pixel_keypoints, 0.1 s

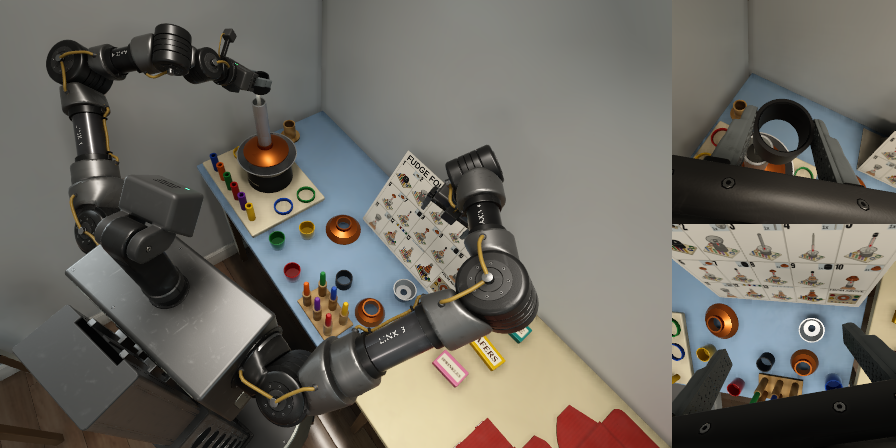R 273 -11 953, -7 34 94, 76 62 -17, 110. L -215 -409 1068, 49 -19 85, 77 55 -32, 52. Base. Camera 1867, 4 -55 -83

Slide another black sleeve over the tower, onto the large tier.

R625464501 L390279524427294525411280520 B500500500
